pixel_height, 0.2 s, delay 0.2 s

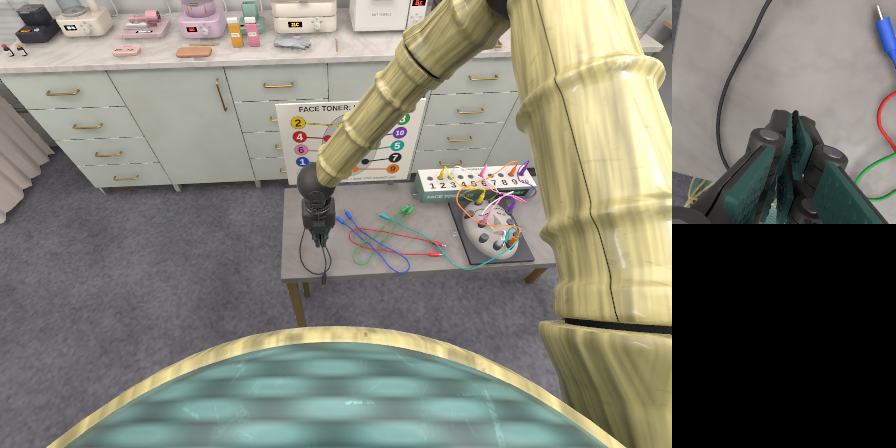R -44 733 502, -1 100 6, 100 0 7, 3. Base. Camera 809, 0 80 60, 100 0 0

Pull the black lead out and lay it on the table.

R319234034501500500497 B500500500
